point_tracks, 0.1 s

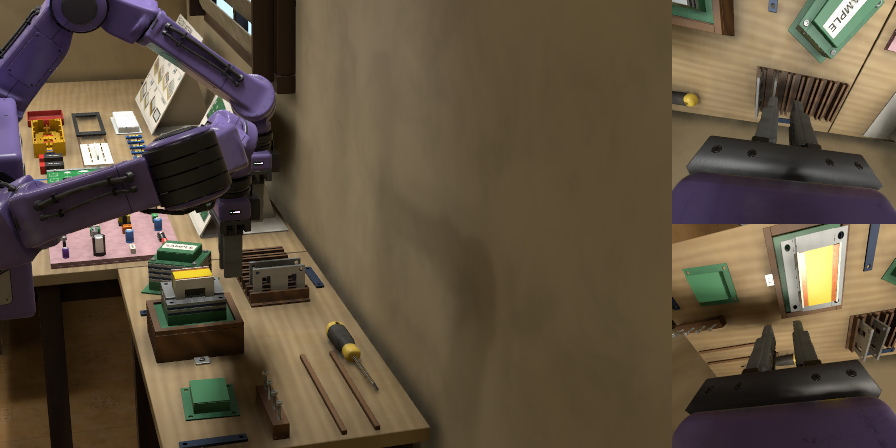R -168 66 1728, -2 94 35, -28 -34 90, 27. L -150 -21 1957, -3 94 35, -28 -34 90, 20. Base. Camera 1591, 2 -94 -35
0: (228.2, 193.3, 1.685)
1: (232.5, 269.9, 1.707)
2: (226.8, 258.8, 1.749)
10: (251.9, 147.7, 1.916)
11: (249.6, 207.8, 1.975)
12: (254.2, 215.1, 1.939)
base: (0.000, 0.000, 0.000)

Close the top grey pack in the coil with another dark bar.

0: (231.9, 210.9, 1.629)
1: (236.1, 290.0, 1.649)
2: (230.2, 278.2, 1.692)
10: (271.6, 170.9, 1.924)
11: (269.4, 230.1, 1.984)
12: (274.3, 237.7, 1.948)
